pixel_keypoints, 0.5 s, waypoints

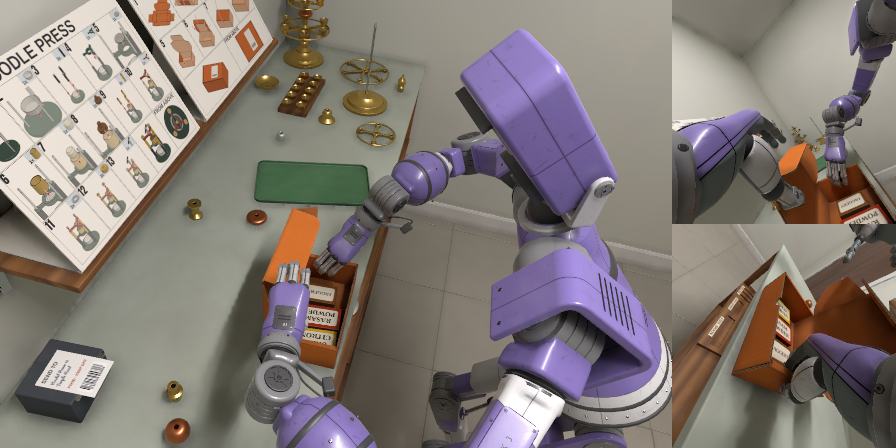R -8 97 1264, -42 47 78, -53 57 -63, 5, tips 11 47 122, 21 64 124, 4 70 126, -12 75 121. L -66 131 949, 0 -3 100, -10 99 3, 75, tips 15 -2 124, 21 -91 125, 4 -92 125, -12 -92 121. Base. Camera 1000, 8 -71 -69

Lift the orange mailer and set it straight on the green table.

R517527498497556497493562501t509527485i499488496m500489496r500496499 L424605505437613508444541496t500500500i500500500r500499500 B500500500
